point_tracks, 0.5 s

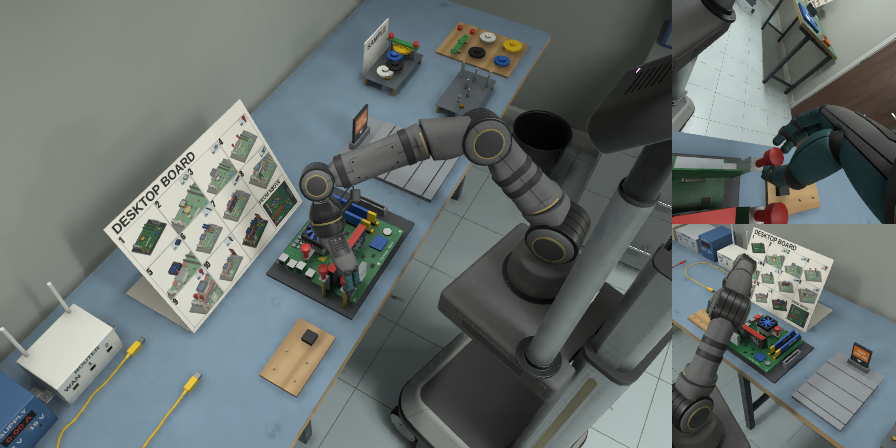R 18 109 1215, -1 61 79, 40 73 -56, 25, tips 12 21 105, 21 58 105, 6 59 106. Base. Camera 1157, 0 -61 -79
0: (345.1, 242.5, 1.120)
1: (339.4, 268.9, 1.228)
2: (348.6, 286.4, 1.202)
3: (0.012, 0.021, 0.105)
4: (0.021, 0.058, 0.105)
5: (0.006, 0.059, 0.106)
base: (0.000, 0.000, 0.000)

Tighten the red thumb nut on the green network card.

0: (344.8, 242.5, 1.122)
1: (336.4, 274.9, 1.221)
2: (352.1, 279.7, 1.213)
3: (0.012, 0.027, 0.105)
4: (0.020, 0.054, 0.105)
5: (0.006, 0.052, 0.106)
